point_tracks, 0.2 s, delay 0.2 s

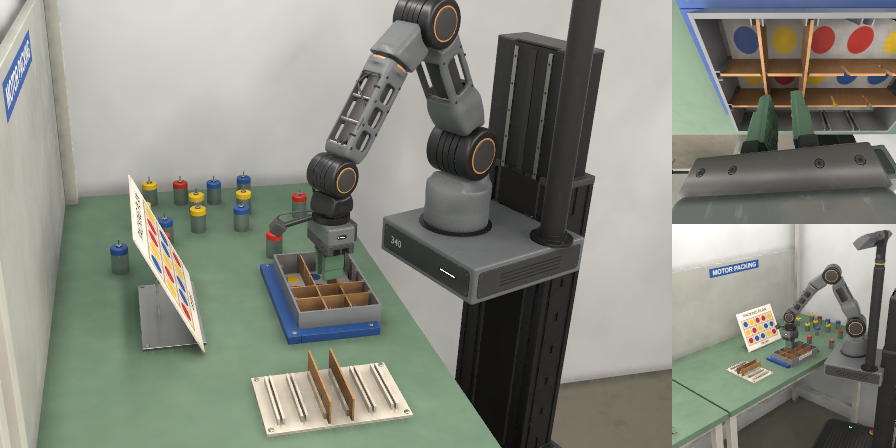R -13 85 1519, -4 92 40, -42 -37 83, 18. Base. Camera 770, 3 -92 -40
0: (330.3, 209.4, 1.471)
1: (332.3, 272.7, 1.503)
2: (323.9, 264.3, 1.534)
base: (0.000, 0.000, 0.000)

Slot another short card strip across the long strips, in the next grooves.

0: (331.9, 218.8, 1.417)
1: (336.6, 283.6, 1.451)
2: (322.6, 276.0, 1.477)
